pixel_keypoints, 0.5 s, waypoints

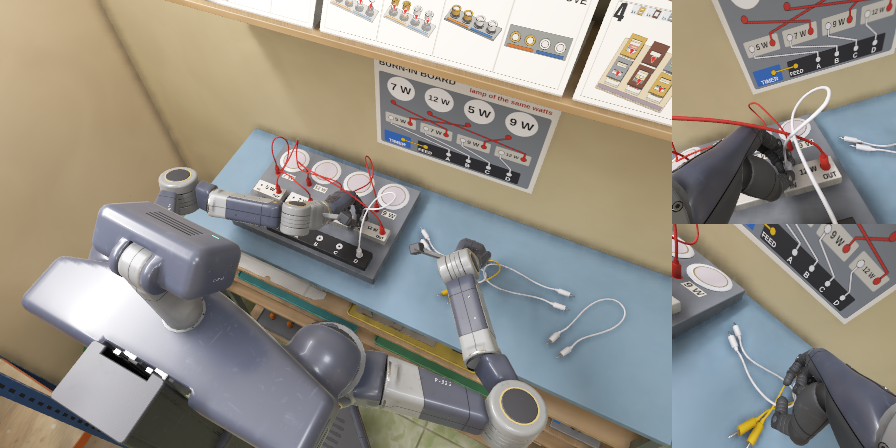R 303 109 1263, 9 54 83, 47 -76 44, 8, tips 17 30 106, 18 63 108, 6 43 74, -10 40 66, -22 39 60. L 63 -11 1347, 50 48 72, -33 87 -36, 2, tips 16 -38 123, 25 -55 126, 5 -54 126, -10 -43 56, -22 -42 51. Base. Camera 1202, -9 -54 -83

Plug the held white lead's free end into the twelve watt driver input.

R629528501621574499626557502t500500500i500500500m500500500r500500500l500500500 L501457504523498505524491503t501481493i497511496m500510495r500501500l500500500 B500500500
